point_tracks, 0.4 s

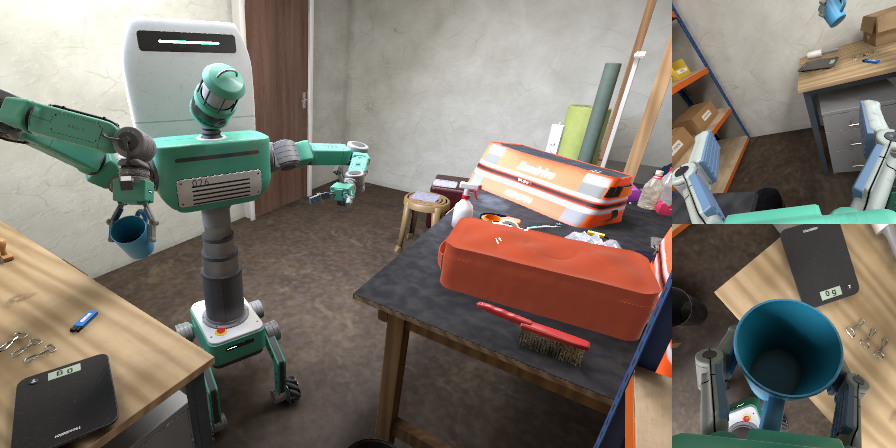R -468 33 905, 0 100 -5, -100 -1 -7, 71. L -26 -68 1308, -45 41 -79, -89 -13 43, 116. Base. Camera 685, 4 -91 -41
0: (133.2, 185.5, 0.911)
1: (152.0, 237.4, 0.908)
2: (111.0, 237.2, 0.902)
10: (342.9, 190.0, 1.403)
11: (309.7, 200.3, 1.337)
12: (345.8, 204.9, 1.278)
base: (0.000, 0.000, 0.000)

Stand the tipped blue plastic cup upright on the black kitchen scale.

0: (134.9, 185.0, 0.913)
1: (151.8, 236.9, 0.909)
2: (114.2, 236.5, 0.903)
10: (343.7, 190.2, 1.405)
11: (310.5, 200.5, 1.339)
12: (346.6, 205.0, 1.280)
base: (0.000, 0.001, 0.000)
